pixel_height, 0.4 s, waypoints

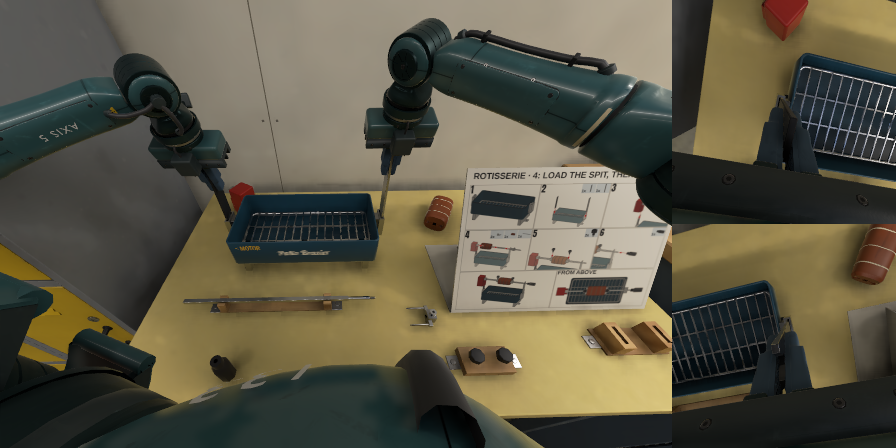R 106 259 433, 0 96 29, 100 -1 2, 5. L -252 292 424, 0 95 30, 100 0 2, 5. Base. Head 18 44. Camera 501, 0 69 72, 100 0 0

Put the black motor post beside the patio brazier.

R386171230499500500495 L217187196500500500495 B500500500 E500500
